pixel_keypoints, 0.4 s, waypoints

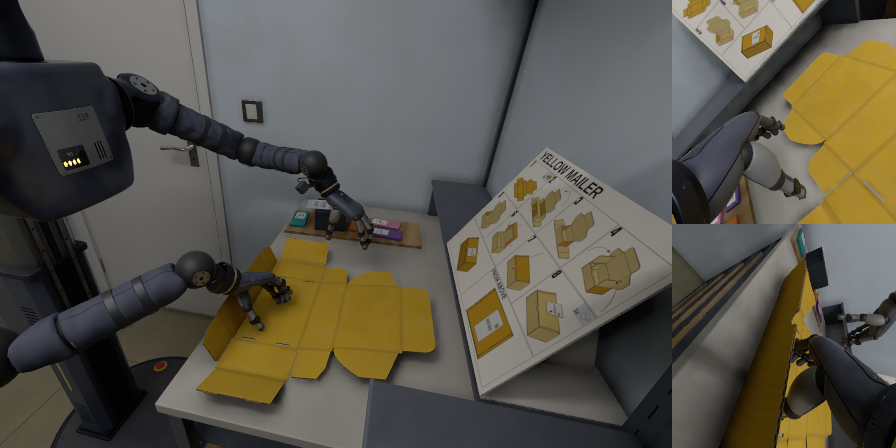R -158 209 759, 46 85 28, 34 -46 82, 75, tips 15 2 124, 21 91 125, 4 92 125, -12 92 122, -28 94 107. L 29 44 869, -2 89 45, -92 -19 33, 92, tips 15 7 125, 21 -101 126, 4 -100 126, -12 -101 122, -28 -100 105. Base. Camera 564, 4 -88 -47

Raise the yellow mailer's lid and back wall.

R408574504425652515442617497t512509500i501498501m500499501r500500500l500501500 L545488482519536494559558480t500505499i500495499m500493500r500494500l500495497 B500500500
